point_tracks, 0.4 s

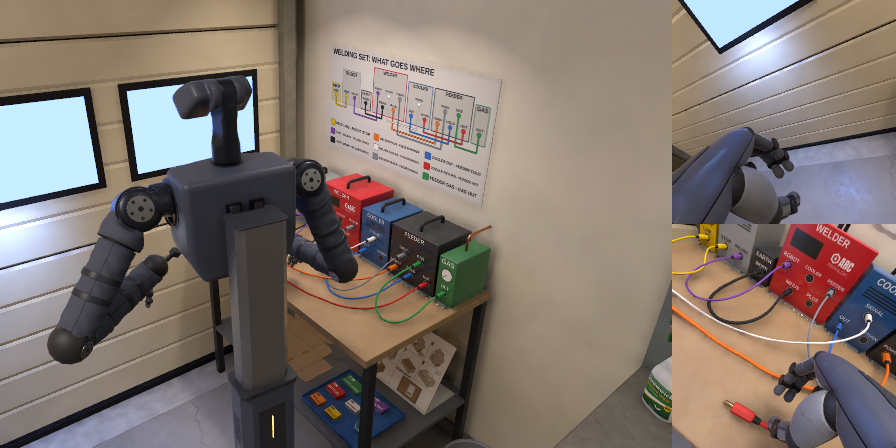R -184 154 2052, -19 81 55, 65 -32 69, 24, tips 15 27 124, 24 66 126, 6 66 125, -10 40 66, -21 39 59. L -583 234 1645, -3 80 61, 88 31 -36, 23, tips 15 -28 124, 23 -66 125, 6 -66 125, -10 -40 66, -21 -39 59. Base. Camera 1938, 3 -90 -44
0: (290.6, 238.3, 1.986)
1: (282.0, 266.0, 2.037)
2: (290.3, 261.7, 2.067)
3: (0.015, 0.027, 0.124)
4: (0.024, 0.066, 0.126)
5: (0.006, 0.066, 0.125)
6: (-0.010, 0.040, 0.066)
7: (-0.021, 0.039, 0.059)
10: (134.1, 271.0, 1.573)
11: (147.3, 303.0, 1.637)
12: (136.5, 297.9, 1.653)
13: (0.015, -0.028, 0.124)
14: (0.023, -0.066, 0.125)
15: (0.006, -0.066, 0.125)
16: (-0.010, -0.040, 0.066)
17: (-0.021, -0.039, 0.059)
base: (0.000, 0.000, 0.000)

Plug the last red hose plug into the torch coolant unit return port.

0: (281.5, 248.1, 2.024)
1: (275.5, 276.0, 2.073)
2: (283.9, 271.7, 2.101)
4: (0.024, 0.066, 0.125)
6: (-0.010, 0.040, 0.067)
10: (133.8, 271.0, 1.574)
11: (147.1, 303.1, 1.638)
12: (136.2, 297.9, 1.654)
17: (-0.022, -0.039, 0.059)
base: (0.000, 0.000, 0.001)
